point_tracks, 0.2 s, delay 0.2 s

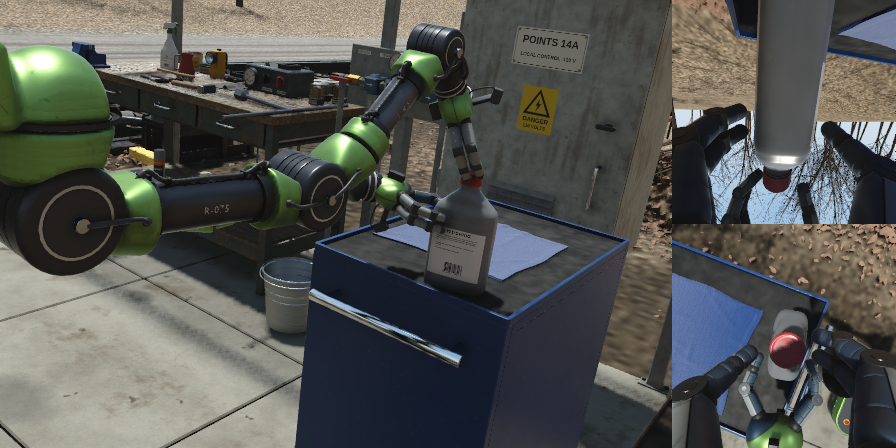R 249 -103 1244, 31 93 22, -23 29 -93, 54, tips 0 -35 145, 12 35 147, -12 36 146. L 208 -15 1288, 86 40 -31, 43 -25 87, 74, tips 0 47 145, 12 -45 146, -12 -44 146. Camera 1428, 10 -94 -32
0: (454.3, 102.3, 1.217)
1: (472.8, 161.9, 1.278)
2: (471.1, 170.6, 1.209)
3: (0.000, -0.035, 0.145)
4: (0.012, 0.035, 0.147)
5: (-0.012, 0.036, 0.146)
10: (388.8, 190.8, 1.326)
11: (452.4, 209.2, 1.329)
12: (437.9, 221.5, 1.248)
13: (0.000, 0.047, 0.145)
14: (0.012, -0.045, 0.146)
15: (-0.012, -0.044, 0.146)

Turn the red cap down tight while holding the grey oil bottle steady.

0: (445.8, 69.4, 1.173)
1: (465.4, 132.4, 1.237)
2: (463.0, 140.4, 1.162)
3: (0.000, -0.039, 0.145)
4: (0.012, 0.039, 0.147)
5: (-0.012, 0.039, 0.146)
10: (350.9, 182.9, 1.353)
11: (414.1, 200.5, 1.359)
12: (395.9, 212.9, 1.271)
13: (0.000, 0.051, 0.146)
14: (0.012, -0.049, 0.146)
15: (-0.012, -0.049, 0.147)
